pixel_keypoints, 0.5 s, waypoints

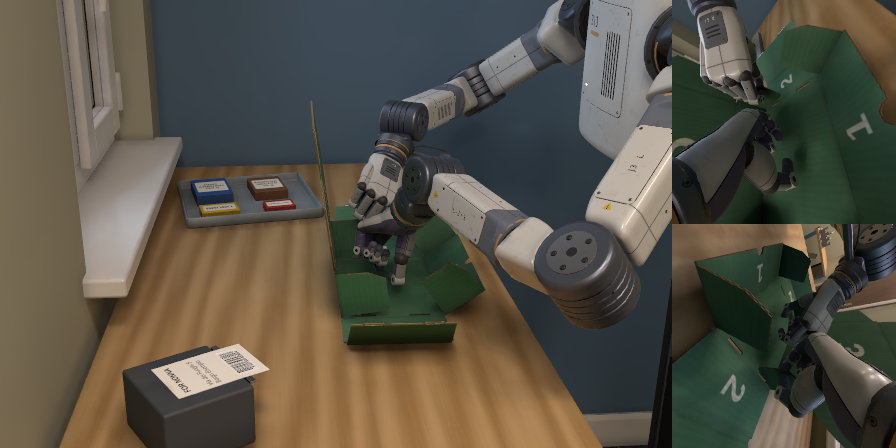R 44 19 1483, -51 83 24, 9 33 -94, 0, tips 17 37 106, 19 50 108, 6 45 62, -11 43 56, -22 42 50. L 77 89 1391, -19 95 27, 39 32 -86, 17, tips 17 -24 106, 17 -70 107, 6 -43 73, -10 -40 65, -21 -40 59. Base. Camera 579, 0 -94 -35

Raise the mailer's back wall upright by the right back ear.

R563433502525517504526524500t503520487i505482484m500500500r500500500l500500500 L576431473565547474555532478t500501500i500499500m500500502r500500500l500500501 B500500500
